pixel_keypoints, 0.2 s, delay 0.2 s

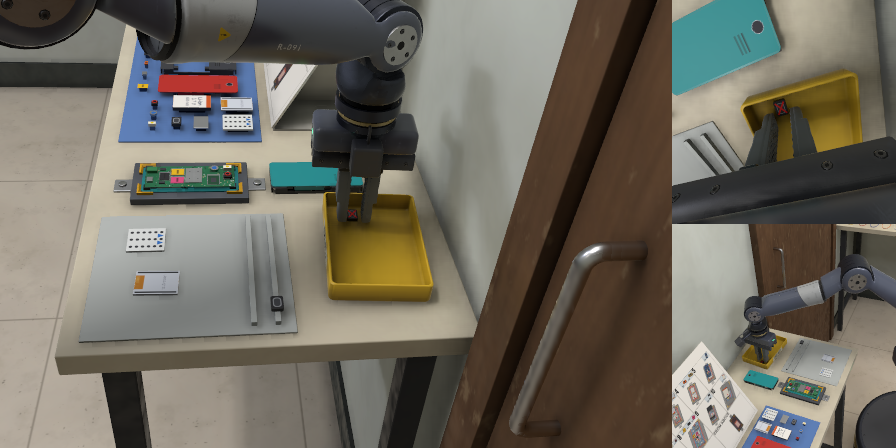R 22 -17 833, -9 78 63, 99 3 10, 17. Base. Camera 531, 8 -77 -63

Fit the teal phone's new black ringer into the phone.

R516343450486479454523481455 B500500500
